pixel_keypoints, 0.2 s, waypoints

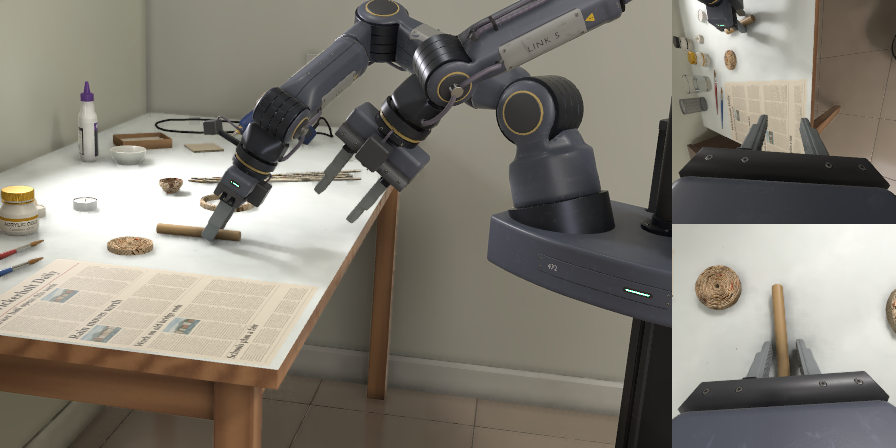R -199 8 1556, -51 80 33, 19 -27 94, 34. L 5 -33 1248, -57 68 46, 74 67 -7, 46. Camera 463, 5 -96 -28

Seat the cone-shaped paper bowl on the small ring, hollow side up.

R413417500 L557362500
